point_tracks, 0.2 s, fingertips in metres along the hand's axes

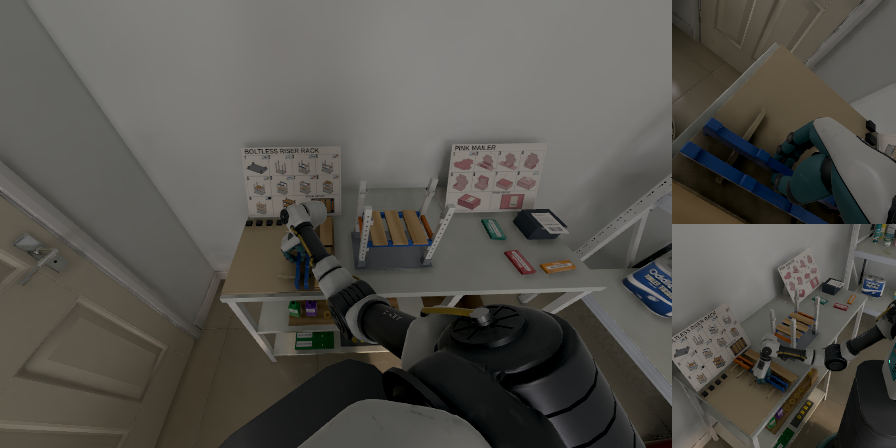R -137 128 822, 19 69 70, -98 15 12, 7, tips 15 36 124, 24 58 125, 6 58 125, -10 40 63, -21 39 57. Base. Camera 712, 0 -70 -71
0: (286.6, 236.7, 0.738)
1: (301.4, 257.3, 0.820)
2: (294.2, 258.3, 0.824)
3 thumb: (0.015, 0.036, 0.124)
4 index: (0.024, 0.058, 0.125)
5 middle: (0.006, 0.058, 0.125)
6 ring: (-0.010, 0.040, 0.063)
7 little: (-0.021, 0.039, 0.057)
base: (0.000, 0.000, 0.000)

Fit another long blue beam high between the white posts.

0: (286.2, 234.8, 0.730)
1: (300.1, 255.9, 0.813)
2: (294.8, 256.6, 0.816)
3 thumb: (0.017, 0.053, 0.118)
4 index: (0.022, 0.049, 0.122)
5 middle: (0.006, 0.051, 0.122)
6 ring: (-0.010, 0.040, 0.060)
7 little: (-0.020, 0.039, 0.055)
